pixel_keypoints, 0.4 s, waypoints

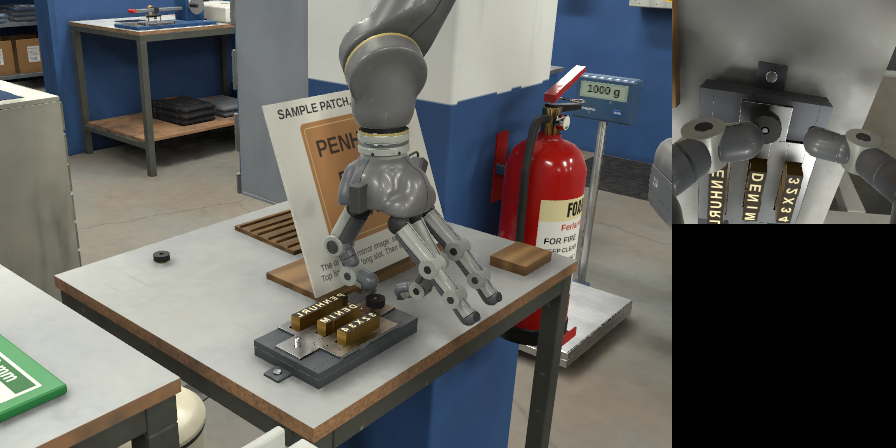R 62 84 909, 4 95 32, 82 15 -55, 26, tips 0 -26 159, 30 125 157, 0 23 160, -30 125 157. Base. Camera 446, 1 -94 -35

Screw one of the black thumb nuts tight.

R542467501525598501555608509t500501500i500500500m500500500r500500501 B500500500
